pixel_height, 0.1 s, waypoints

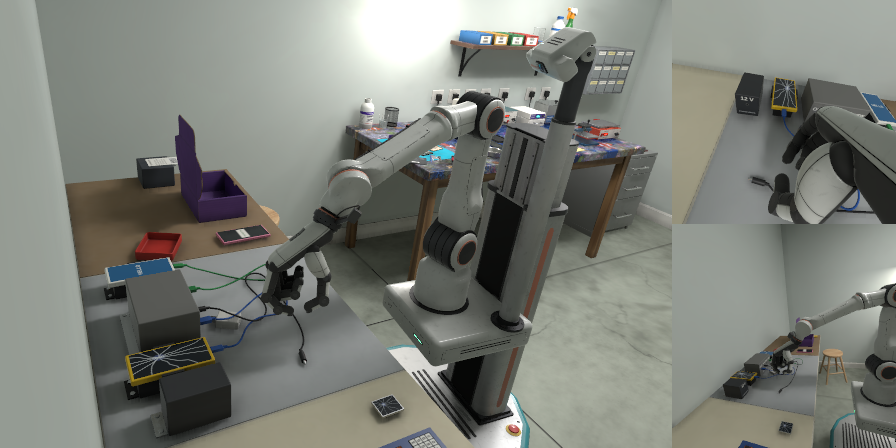R -23 638 873, 18 93 -32, -98 12 -18, 7, tips 24 46 155, 25 88 157, 9 61 105, -14 57 94, -30 55 84. Base. Camera 727, 4 44 90, 100 -8 0

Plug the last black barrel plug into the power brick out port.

R302326059507493501501t500500500i500499500m500500500r500500500l500500500 B500500500
